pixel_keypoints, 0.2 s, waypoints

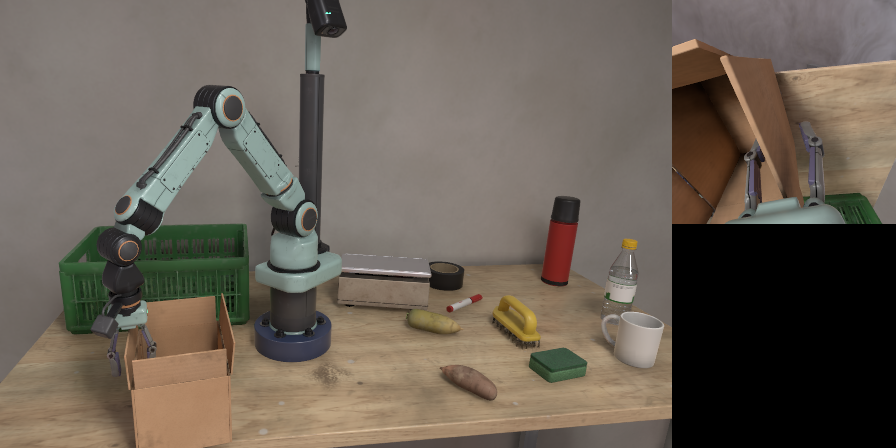R -322 222 770, -3 94 34, -95 8 -31, 40. Camera 543, 3 -96 -27

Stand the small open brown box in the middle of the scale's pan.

R290606500306704492291707508
